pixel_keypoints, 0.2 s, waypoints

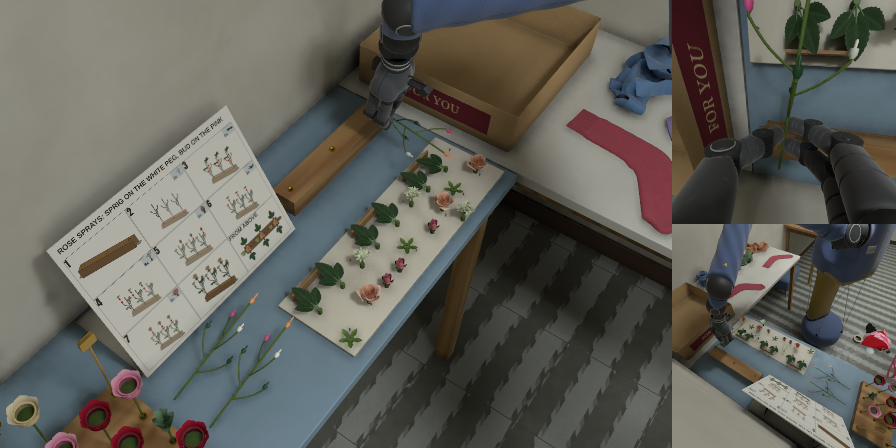R 112 -243 1573, -3 42 91, -60 72 -35, 0, tips 0 -11 176, 15 11 178, -15 10 177. Base. Camera 1183, 0 -62 -78

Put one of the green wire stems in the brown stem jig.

R555275492553320492547329492t500507497i500494497m500493497 B500500500
